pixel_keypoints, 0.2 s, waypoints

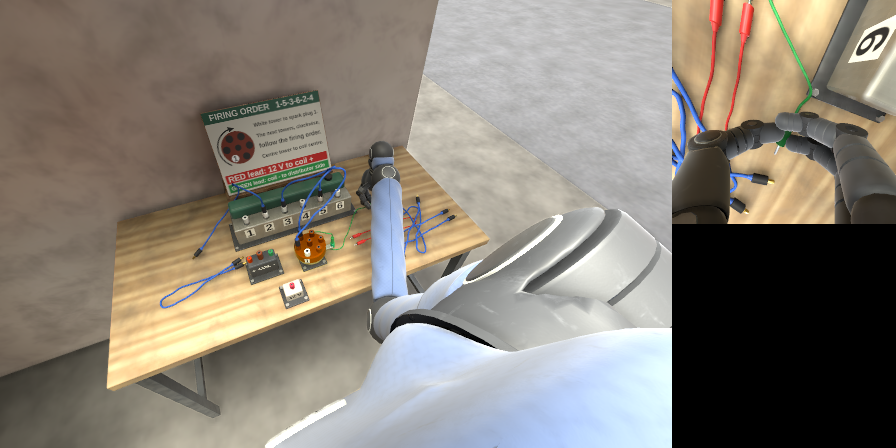R 137 -69 1174, -3 60 80, -65 -62 44, 0, tips 0 -11 158, 15 -1 157, -15 13 160. Base. Head -38 50. Camera 899, 0 -64 -77

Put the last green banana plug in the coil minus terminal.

R540433520537470513534466513t500510494i500496497m500491495 B500500500 E501500
